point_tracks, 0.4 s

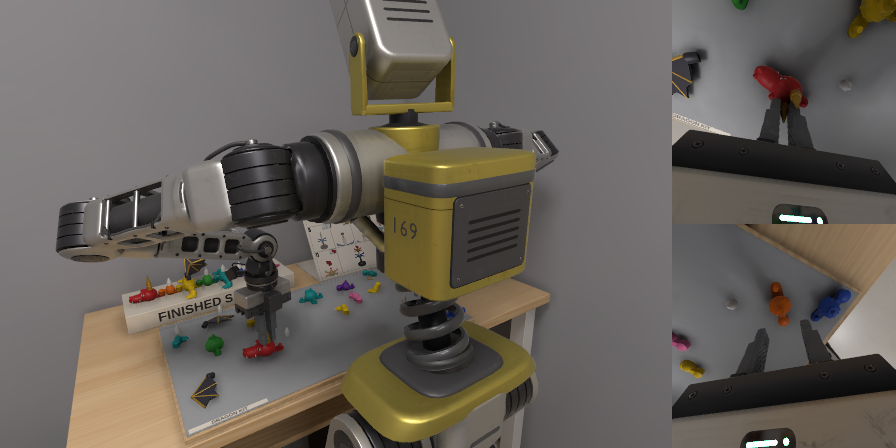R 235 176 981, 4 96 27, 93 7 -37, 42. L -149 244 826, 4 96 26, 70 -21 68, 11. Base. Camera 516, -4 -96 -27
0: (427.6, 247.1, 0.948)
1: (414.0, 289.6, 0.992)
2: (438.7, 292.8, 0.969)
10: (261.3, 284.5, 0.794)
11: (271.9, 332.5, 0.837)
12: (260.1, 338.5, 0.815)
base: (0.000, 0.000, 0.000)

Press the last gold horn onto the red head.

0: (427.1, 251.7, 0.951)
1: (413.9, 293.7, 0.996)
2: (438.4, 297.1, 0.972)
10: (261.5, 287.1, 0.796)
11: (270.0, 335.9, 0.835)
12: (262.4, 339.8, 0.821)
